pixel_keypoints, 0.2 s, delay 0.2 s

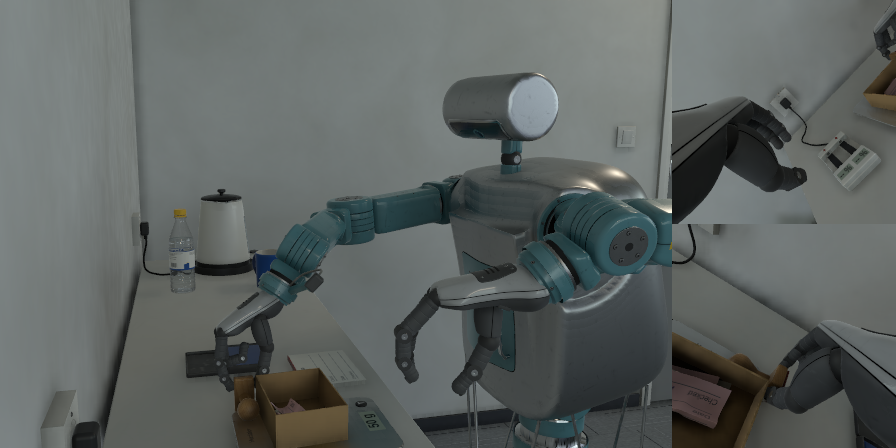R -141 239 994, 6 100 -8, -98 4 -21, 14, tips 15 26 124, 15 67 125, 6 43 67. L 104 154 674, -34 93 13, 94 32 12, 40, tips 15 -19 125, 21 -74 125, 4 -74 125. Camera 454, 0 -99 -16

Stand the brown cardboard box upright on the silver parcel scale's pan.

R401615543411727513399729516t500509498i501491498m500500496 L641561500627734501570707500t499500500i500499499m500500500
